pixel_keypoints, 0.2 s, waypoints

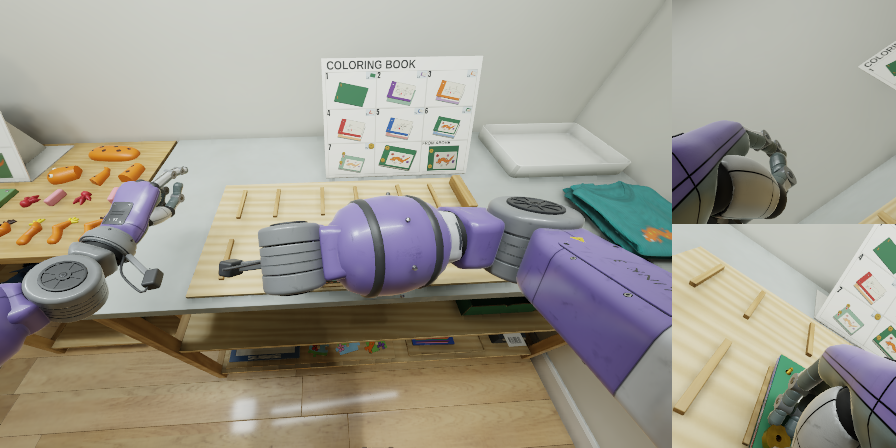R -56 82 478, -1 65 76, 6 -76 65, 17, tips 16 30 124, 24 62 126, 6 61 125, -10 42 56. L -320 -45 493, 3 -14 99, -3 99 14, 0, tips 33 -78 95, 29 -110 121, 5 -40 64, -10 -38 59. Base. Head -3 49. Camera 459, 0 -65 -76

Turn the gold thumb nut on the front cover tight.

R464503500470568510472554490t501510497i499494498m500497499r500499501 L291471501t500500500i500500500m500501500r500500500 B500500500 E500500
